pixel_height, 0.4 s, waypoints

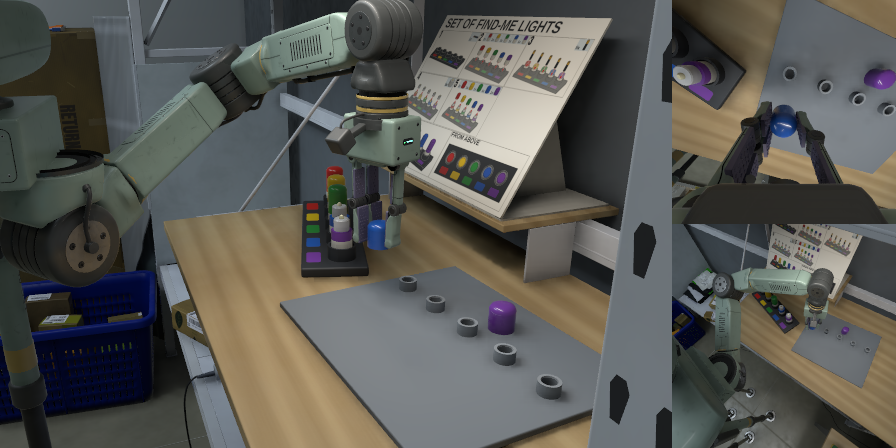R 55 272 757, 0 100 0, 69 0 -72, 30. Base. Camera 376, 0 33 94, 100 1 0

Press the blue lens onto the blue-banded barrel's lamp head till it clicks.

R347170146500500500490
